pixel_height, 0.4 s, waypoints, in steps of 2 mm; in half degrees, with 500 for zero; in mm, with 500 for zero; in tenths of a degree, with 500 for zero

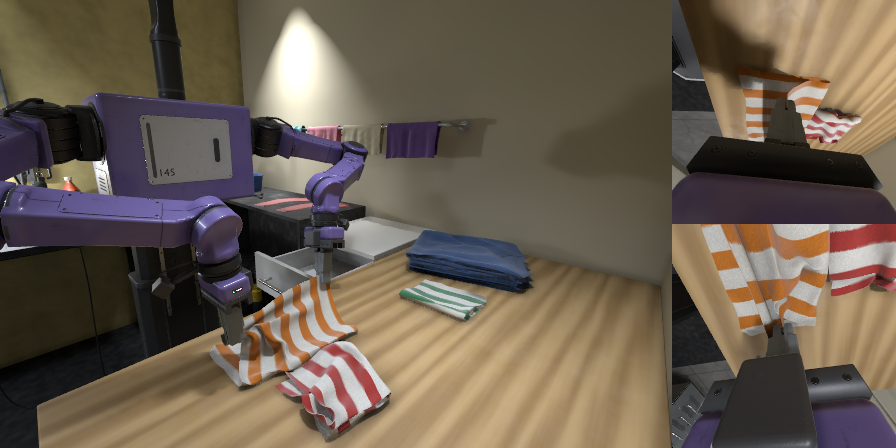R -181 337 479, 8 100 5, 72 -2 -70, 2. L -29 315 672, -1 96 -28, 70 -20 -68, 2. Base. Camera 1230, 0 26 97, 100 -1 0

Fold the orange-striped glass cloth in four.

R238328460505500499498 L333267476506500507498
